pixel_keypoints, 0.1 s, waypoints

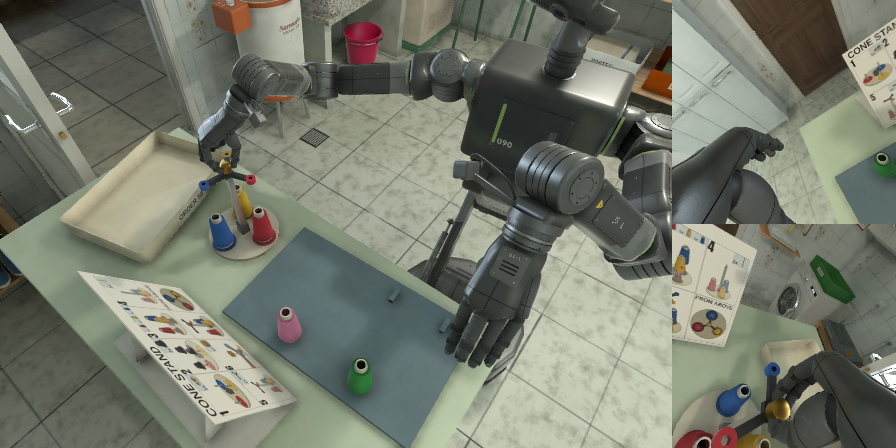R -252 -134 996, 2 63 78, -95 24 -17, 16, tips 14 30 125, 24 60 125, 6 60 125, -10 43 56, -22 41 51. L 190 129 612, 2 62 78, 56 -66 51, 96, tips 15 12 123, 21 -106 124, 4 -106 125, -13 -107 122, -28 -104 102. Camera 941, -1 -62 -78

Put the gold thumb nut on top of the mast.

R377348501393412496384410506t504524492i497486495m500492497r500500500l500500500 L656566501649591500616685501
